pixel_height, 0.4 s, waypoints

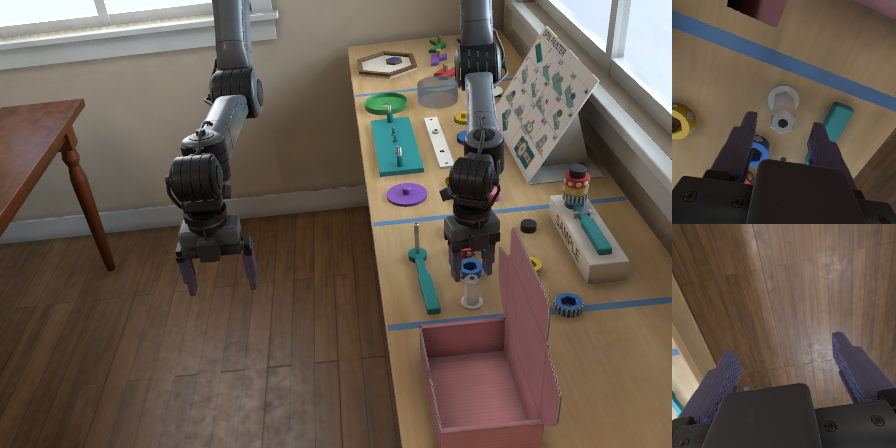R -269 703 906, 0 100 0, -100 0 -4, 94. L 181 830 1046, 0 100 0, -98 0 -20, 54. Base. Camera 915, -6 55 83, 99 10 0

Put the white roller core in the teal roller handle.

R222282212 L471279060500499500500 B500500500
